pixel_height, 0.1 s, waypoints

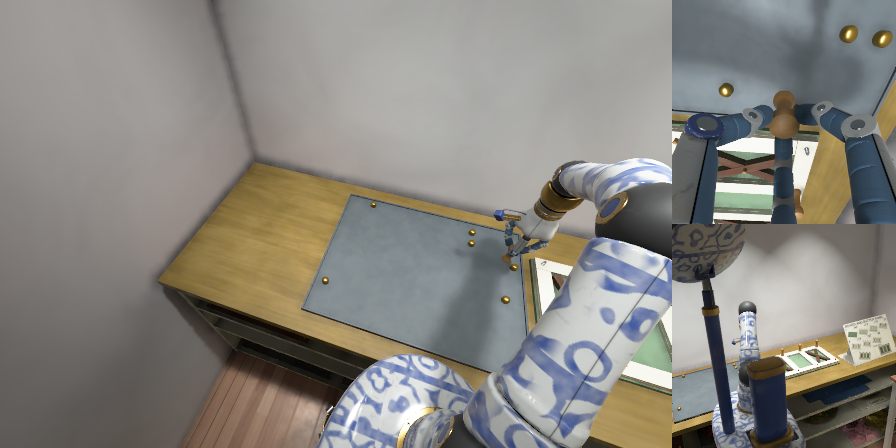R 490 640 435, 1 100 0, 68 -1 73, 22, tips 0 -19 146, 17 9 146, -17 9 146. Base. Camera 775, 0 78 63, 100 0 0

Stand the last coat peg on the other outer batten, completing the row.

R533246133501499499485t500510496i488493494m511494494 B500500500
